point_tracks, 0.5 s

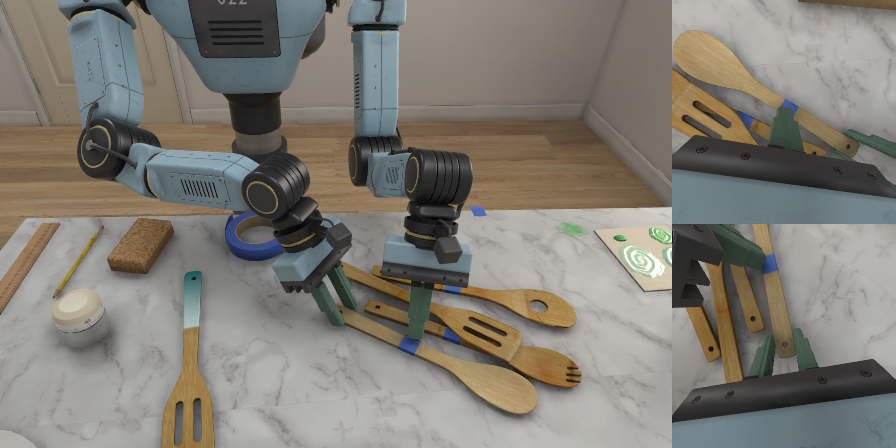R 9 125 681, 42 84 34, -53 53 -66, 27. L 110 143 639, -10 98 19, -98 -13 15, 0. Camera 539, 0 -78 -63
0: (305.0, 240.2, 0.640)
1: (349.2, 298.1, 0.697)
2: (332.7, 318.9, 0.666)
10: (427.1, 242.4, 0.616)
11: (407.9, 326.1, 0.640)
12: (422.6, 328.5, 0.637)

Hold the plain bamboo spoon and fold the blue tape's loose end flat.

0: (305.4, 240.9, 0.641)
1: (344.8, 304.2, 0.690)
2: (337.7, 313.1, 0.677)
10: (423.8, 250.5, 0.614)
11: (404.6, 334.3, 0.638)
12: (419.5, 336.7, 0.635)
